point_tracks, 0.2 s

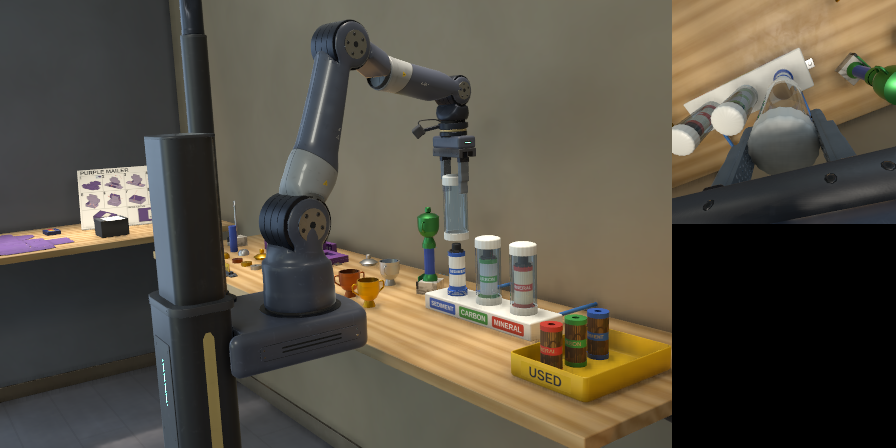R 280 -86 1683, 6 98 16, -42 -13 90, 57. Base. Camera 503, -5 -99 -16
0: (452.4, 135.1, 1.663)
1: (463.4, 187.6, 1.648)
2: (444.9, 185.0, 1.717)
base: (0.000, 0.000, 0.000)

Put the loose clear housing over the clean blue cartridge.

0: (452.4, 138.4, 1.664)
1: (462.7, 190.8, 1.651)
2: (445.5, 188.2, 1.716)
